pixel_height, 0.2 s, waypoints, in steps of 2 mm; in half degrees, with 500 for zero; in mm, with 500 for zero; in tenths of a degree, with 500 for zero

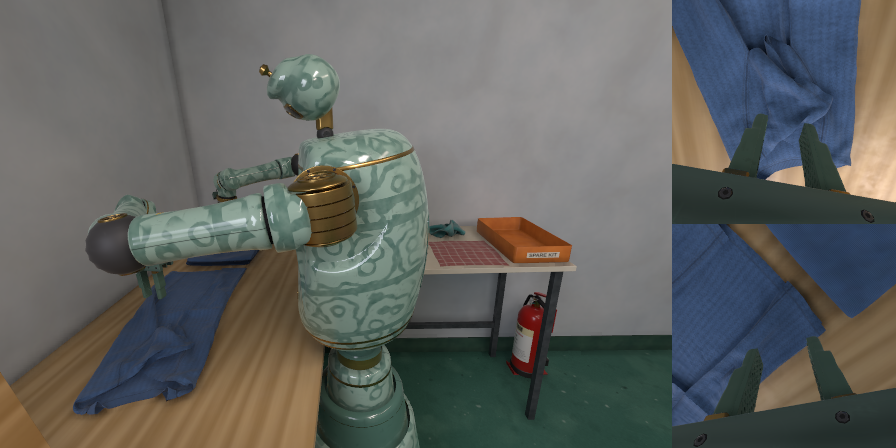R -428 391 1123, -17 98 3, 51 6 86, 43. L -478 395 713, 0 100 0, 98 0 -21, 32. Base. Camera 1357, -1 31 95, 100 4 0

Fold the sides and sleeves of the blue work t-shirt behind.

R226234483 L154291481500501500500 B499501505
